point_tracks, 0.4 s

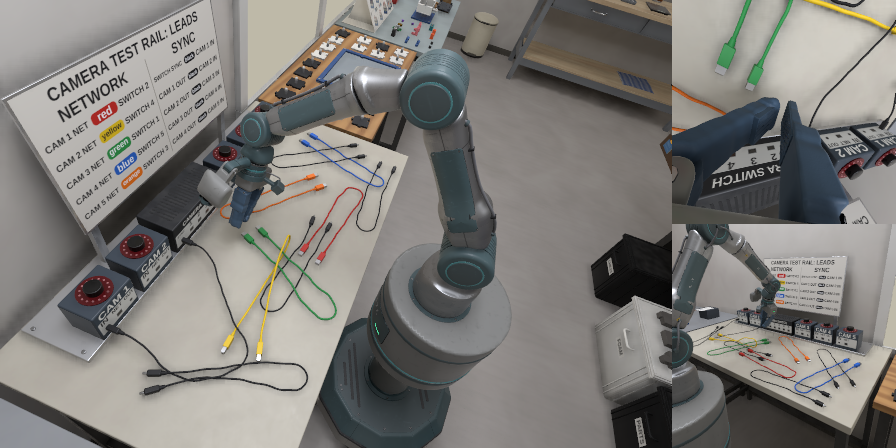R -247 -8 959, -36 80 48, -39 34 -86, 7. Base. Camera 842, 17 -65 -74
0: (248.0, 178.6, 0.902)
1: (239.3, 218.1, 0.971)
2: (232.6, 221.7, 0.947)
base: (0.000, 0.000, 0.000)

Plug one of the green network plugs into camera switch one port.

0: (276.7, 183.0, 0.951)
1: (269.5, 218.0, 1.034)
2: (254.4, 222.3, 0.992)
